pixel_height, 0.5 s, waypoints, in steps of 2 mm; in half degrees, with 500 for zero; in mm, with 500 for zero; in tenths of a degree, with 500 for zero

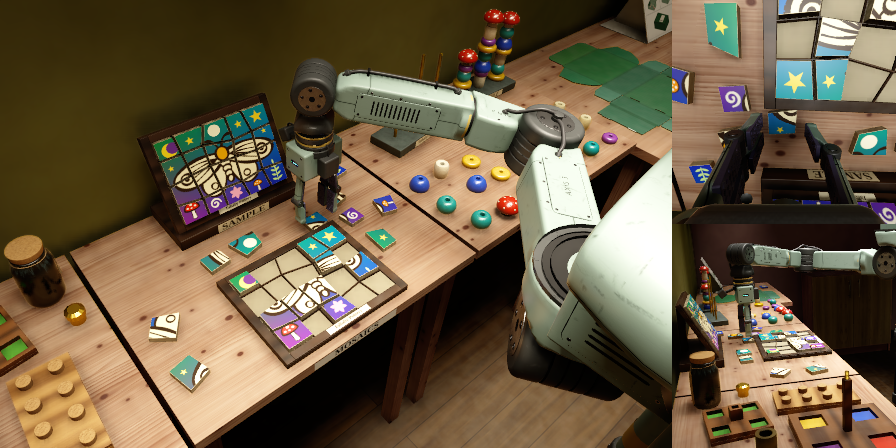R -17 683 766, 1 100 0, -75 0 -66, 51. Base. Camera 1418, 2 69 73, 100 -3 0

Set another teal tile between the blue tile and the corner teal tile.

R312211359501499501496 B500500500
